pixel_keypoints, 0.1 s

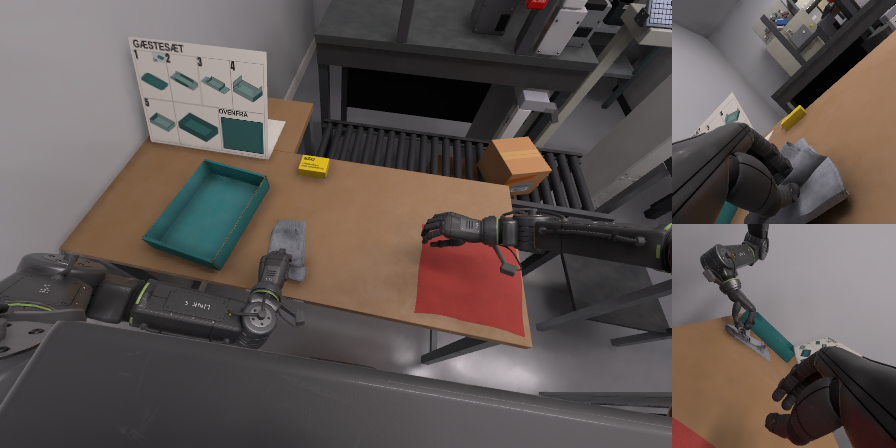R 225 42 664, -45 35 83, -85 -46 -27, 12, tips 12 27 104, 18 51 105, 3 51 105, -11 52 102, -23 54 91. L -122 100 697, 5 3 100, -8 100 -2, 2, tips 13 -33 103, 17 -47 106, 4 -48 105, -11 -46 103, -24 -46 92. Base. Head 8 59. Camera 1473, 0 -52 -86

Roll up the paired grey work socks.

R635499501598530502586519499t500500501i500500500m500500500r500500500l500500500 L438569504450563503451553503t502482492i499514494m500508497r500504499l500502500 B500500500
